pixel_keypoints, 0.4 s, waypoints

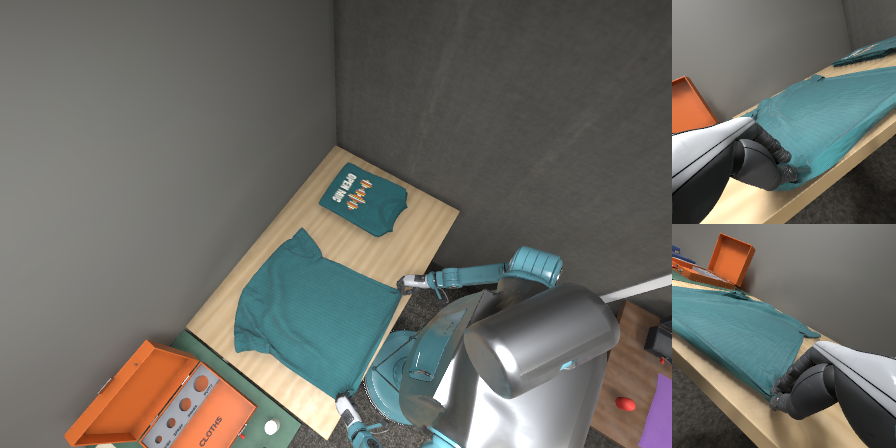R 273 279 1363, -30 59 75, -90 -44 -1, 0, tips 13 35 125, 21 47 124, 5 51 125. L 42 622 1207, 7 4 100, 75 65 -8, 0, tips 15 -40 125, 22 -52 126, 4 -45 125. Base. Camera 1385, -2 -42 -91

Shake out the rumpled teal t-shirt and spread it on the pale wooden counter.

R583583497571604497567601497t508543476i497474484m500486492 L514784496517760497512755497t506459475i496530483m502512492 B500501500
